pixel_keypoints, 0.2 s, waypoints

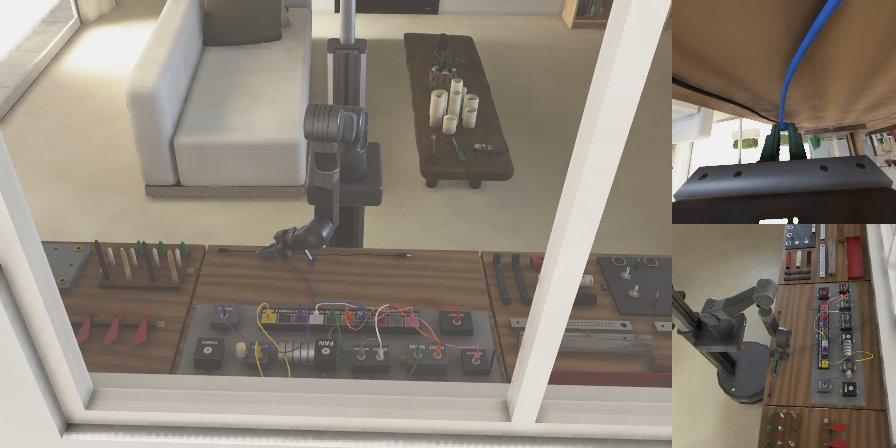R -224 88 2114, -76 27 59, -36 58 -73, 11. Base. Camera 1422, 0 -78 -63

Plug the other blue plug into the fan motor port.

R454508480431524482428530486 B500500500
